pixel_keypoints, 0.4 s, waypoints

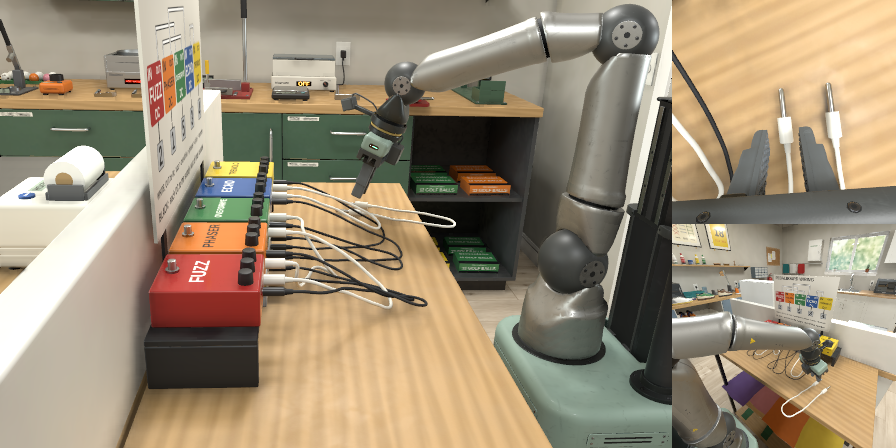R 48 -69 1188, -35 84 42, 30 -33 90, 24. Camera 409, 3 -94 -35

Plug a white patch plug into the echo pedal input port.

R542395514517479513522469512
